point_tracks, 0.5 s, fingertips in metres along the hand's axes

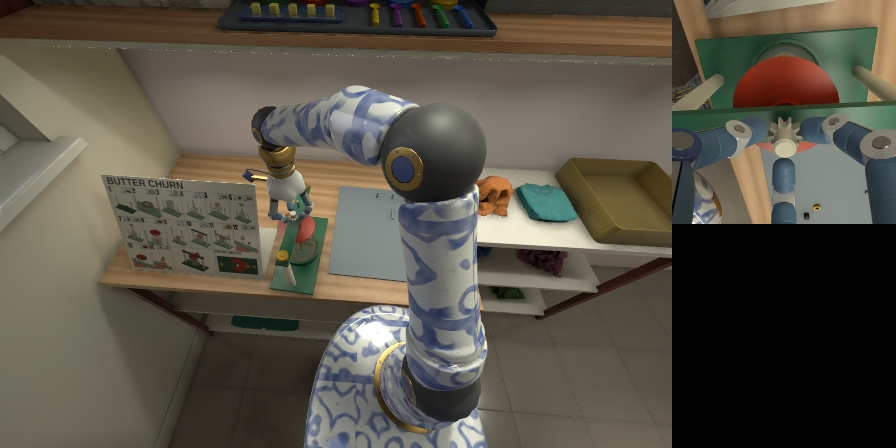R -116 -28 672, 1 60 80, 67 -60 44, 30, tips 0 -23 146, 19 11 145, -20 12 146. Base. Camera 737, 0 -58 -81
0: (283.5, 179.0, 0.576)
1: (284.3, 217.9, 0.661)
2: (298.3, 207.0, 0.683)
3 thumb: (0.000, -0.023, 0.146)
4 index: (0.019, 0.011, 0.145)
5 middle: (-0.020, 0.012, 0.146)
base: (0.000, 0.000, 0.000)

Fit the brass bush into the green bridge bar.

0: (283.5, 176.8, 0.571)
1: (283.6, 216.8, 0.655)
2: (298.9, 204.9, 0.679)
3 thumb: (0.000, -0.025, 0.147)
4 index: (0.022, 0.013, 0.146)
5 middle: (-0.022, 0.012, 0.146)
